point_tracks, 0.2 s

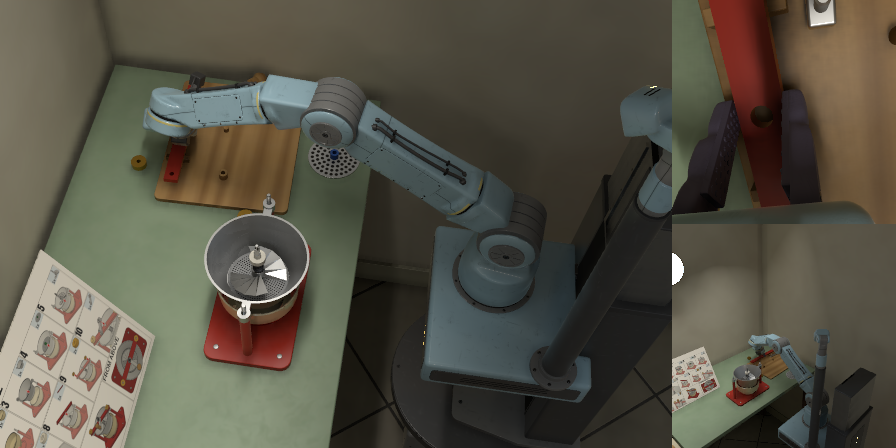R -304 -196 1826, 1 6 100, 99 12 -1, 27. Base. Camera 1473, 4 -55 -84
0: (177.6, 118.0, 1.706)
1: (176.9, 127.2, 1.826)
2: (199.7, 129.8, 1.825)
base: (0.000, 0.000, 0.000)

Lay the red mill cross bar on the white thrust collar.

0: (177.0, 114.5, 1.697)
1: (183.0, 124.7, 1.817)
2: (192.7, 125.8, 1.817)
